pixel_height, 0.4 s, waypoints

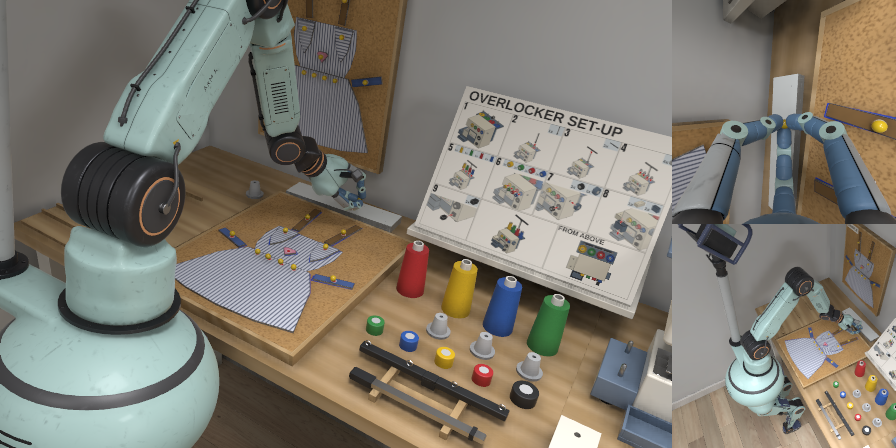R 106 608 1209, 66 64 38, -60 76 -23, 5, tips 0 -10 146, 9 6 146, -9 6 146. Base. Camera 668, 5 49 87, 100 -9 0

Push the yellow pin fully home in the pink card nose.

R362200040509494468495t501506497i492495495m508495496 B499500500
